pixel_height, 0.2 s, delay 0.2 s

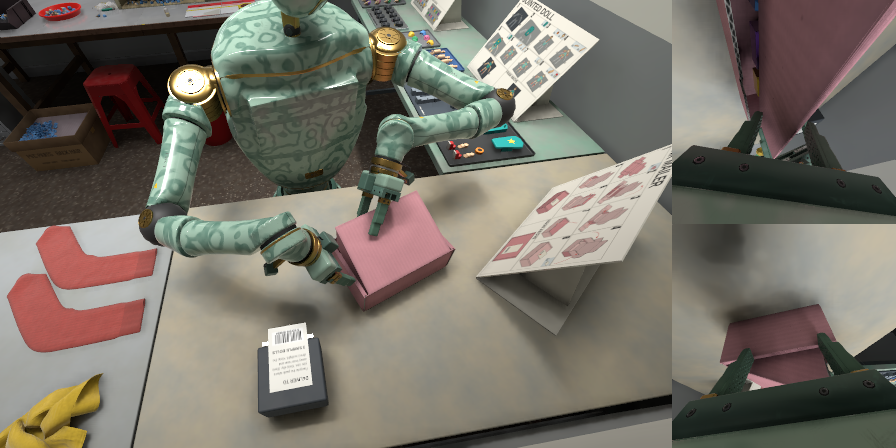R -15 595 343, 45 86 25, -49 1 87, 89. L 52 559 419, -31 68 -66, 40 -54 -74, 59. Base. Camera 681, -3 79 61, 100 3 0

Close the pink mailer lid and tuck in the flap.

R337264080500500502501 L366227115517500508499 B500500500
